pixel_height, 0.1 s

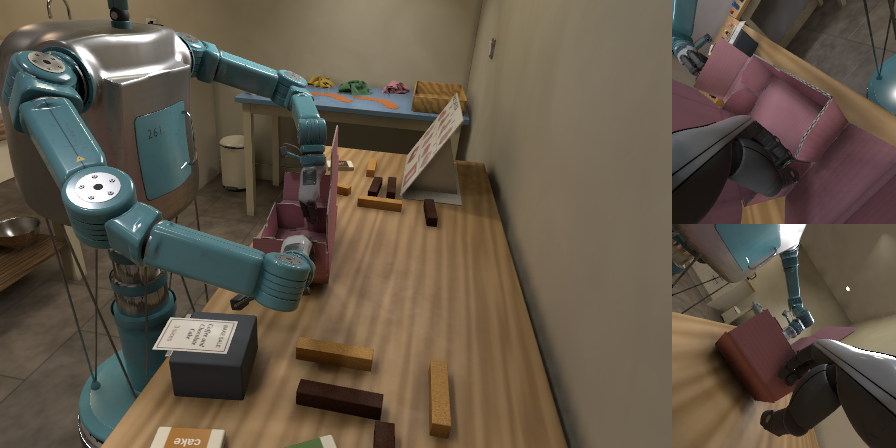R -32 482 724, 24 83 51, -7 -51 86, 49, tips 15 15 124, 22 79 125, 4 79 125. L -29 532 1060, 20 96 21, 9 -23 97, 0, tips 16 -38 124, 22 -51 125, 5 -50 125. Base. Camera 576, 2 46 89, 100 -5 0

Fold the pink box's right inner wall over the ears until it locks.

R307259104498501498500t500500500i500500500m500500500 L313219038501500501500t503473487i498514493m499505498 B500500500
